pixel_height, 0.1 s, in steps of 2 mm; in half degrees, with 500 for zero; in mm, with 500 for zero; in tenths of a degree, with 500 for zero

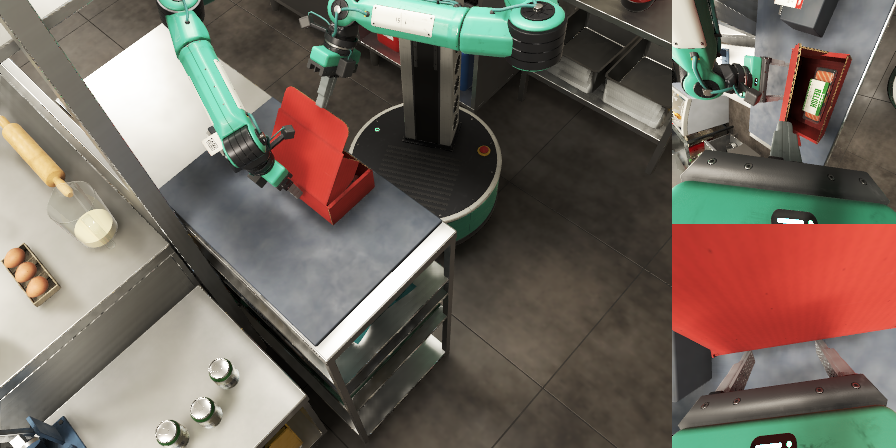R -295 1200 851, 19 96 20, 71 1 -71, 90. L -171 1011 925, -40 82 -41, 59 57 58, 0. Base. Camera 2161, -12 85 51, 99 14 0

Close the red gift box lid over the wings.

R283181480500500500500 L324102571498500503500 B500500500
